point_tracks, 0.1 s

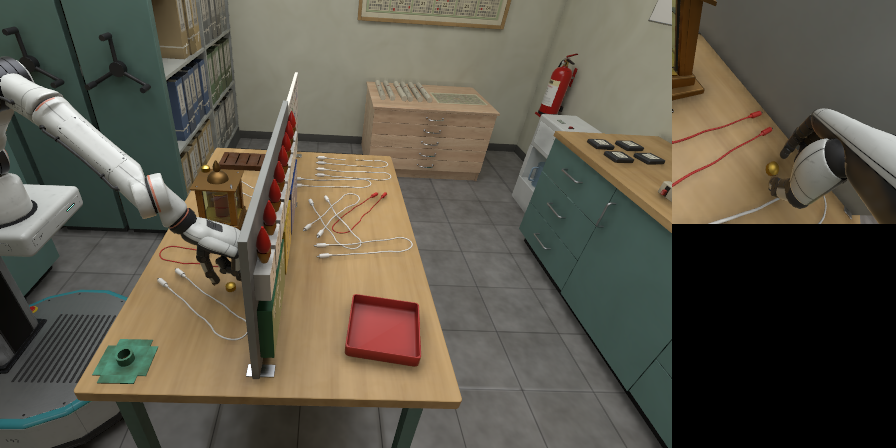R -283 136 1014, -4 87 50, 96 -11 26, 22, tips 21 36 177, 22 97 178, 9 62 105, -14 58 94, -31 56 84. Base. Camera 753, 6 -82 -57
0: (221.5, 236.2, 0.954)
1: (218.3, 276.3, 1.009)
2: (234.9, 274.0, 1.020)
3: (0.021, 0.036, 0.177)
4: (0.022, 0.097, 0.178)
5: (0.009, 0.062, 0.105)
6: (-0.014, 0.058, 0.094)
7: (-0.031, 0.056, 0.084)
base: (0.000, 0.000, 0.000)

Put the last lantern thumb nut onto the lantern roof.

0: (224.2, 239.4, 0.962)
1: (220.8, 279.0, 1.017)
2: (237.2, 276.7, 1.028)
6: (-0.014, 0.058, 0.093)
7: (-0.030, 0.056, 0.084)
